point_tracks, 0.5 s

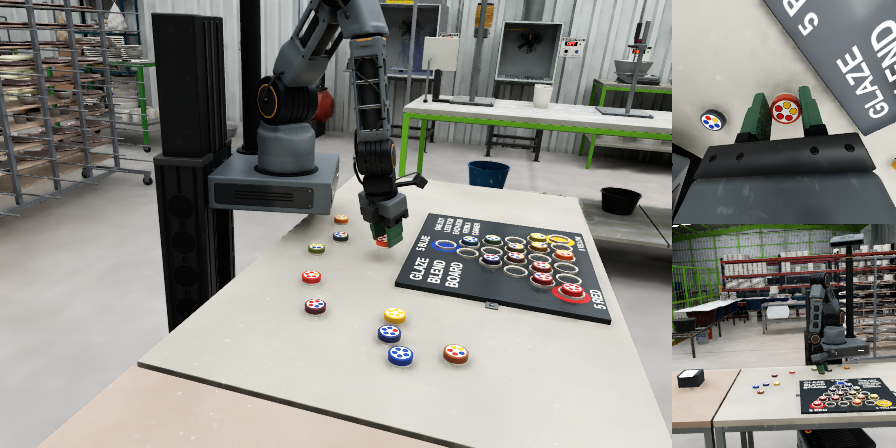R 113 25 1132, 17 85 50, 64 30 -71, 36. Base. Camera 464, 4 -94 -35
0: (379.5, 186.0, 1.072)
1: (377.5, 230.4, 1.152)
2: (395.5, 238.3, 1.112)
base: (0.000, 0.000, 0.000)

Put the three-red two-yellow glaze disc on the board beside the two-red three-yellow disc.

0: (431.0, 179.3, 1.054)
1: (432.3, 226.4, 1.127)
2: (444.4, 233.8, 1.088)
